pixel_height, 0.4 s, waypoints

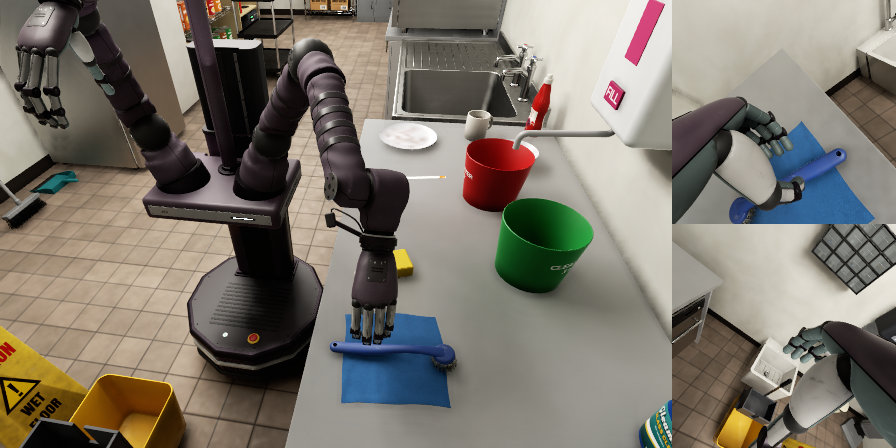R -438 261 653, 0 100 0, -16 0 -99, 114, tips 15 -24 137, 21 109 141, 4 109 141, -13 110 136, -28 111 118. L 40 611 452, 0 100 1, 16 -1 99, 36, tips 15 -17 139, 21 -68 140, 4 -69 140, -12 -72 136, -27 -75 121. Camera 706, -1 64 77, 100 2 0

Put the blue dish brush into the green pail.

R085102445500500500500 L363338046499500500508t499505501i500497501m500498501r500500500l500500500
